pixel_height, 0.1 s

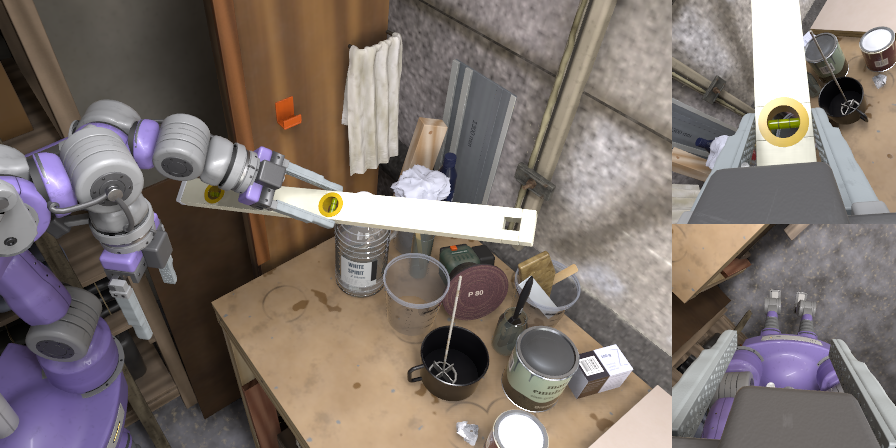R -247 631 443, 0 100 0, -17 0 -99, 80. L -13 623 618, 84 53 6, -23 46 -86, 46. Camera 1075, 0 73 68, 100 1 0

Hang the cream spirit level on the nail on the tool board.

R155301445 L335181469504484492490
